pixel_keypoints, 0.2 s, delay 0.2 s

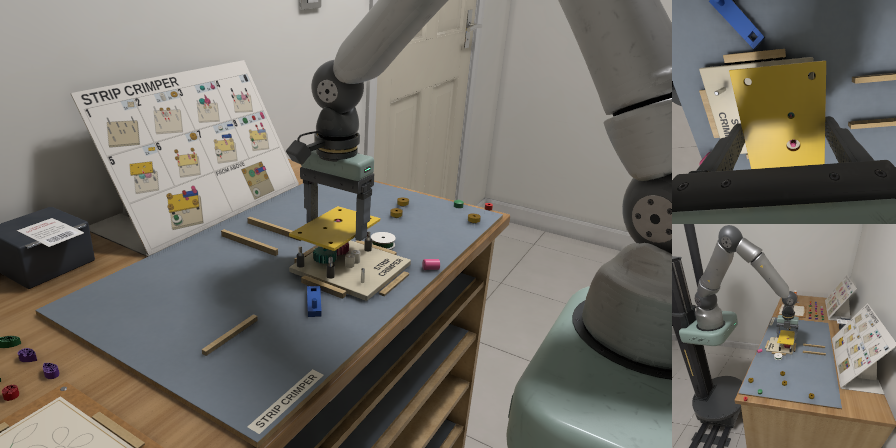R 0 0 944, -1 91 42, -82 -25 52, 87. Base. Camera 486, 1 -90 -43

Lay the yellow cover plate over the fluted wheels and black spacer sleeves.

R500403505524519508475496502
